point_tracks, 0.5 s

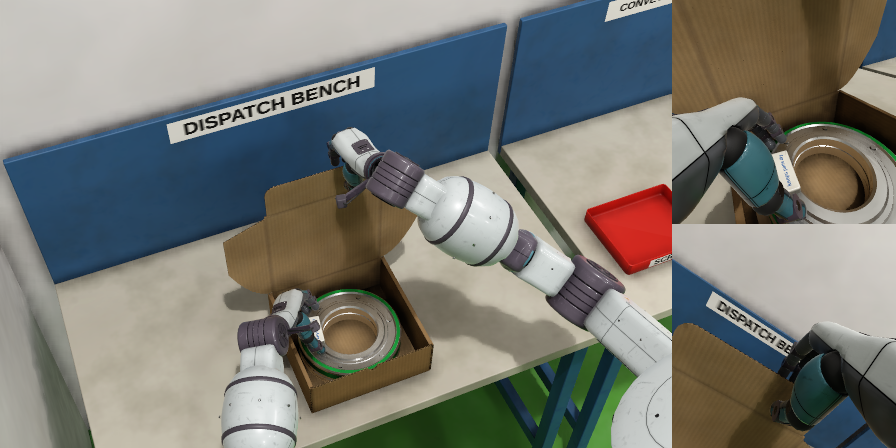R 17 -109 1831, -13 31 94, -35 -90 25, 35, tips 21 30 153, 30 86 155, 6 86 154. L -49 228 2003, 45 46 77, 20 79 -58, 89, tips 22 -1 153, 30 -110 155, 6 -111 155. Base. Camera 2610, -2 -65 -76
0: (351.9, 146.8, 1.718)
1: (347.9, 181.9, 1.824)
2: (338.5, 157.8, 1.838)
3: (0.021, 0.030, 0.153)
4: (0.030, 0.086, 0.155)
5: (0.006, 0.086, 0.154)
10: (287.0, 304.3, 1.910)
11: (317.8, 346.0, 1.971)
12: (308.9, 304.5, 2.034)
13: (0.022, -0.001, 0.153)
14: (0.030, -0.110, 0.155)
15: (0.006, -0.111, 0.155)
base: (0.000, 0.000, 0.000)

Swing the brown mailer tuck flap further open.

0: (352.5, 148.1, 1.716)
1: (347.1, 179.4, 1.824)
2: (340.5, 162.7, 1.834)
3: (0.021, 0.038, 0.153)
4: (0.030, 0.076, 0.155)
5: (0.006, 0.076, 0.154)
10: (283.1, 288.3, 1.861)
11: (315.2, 330.3, 1.924)
12: (306.0, 289.8, 1.984)
13: (0.022, -0.006, 0.153)
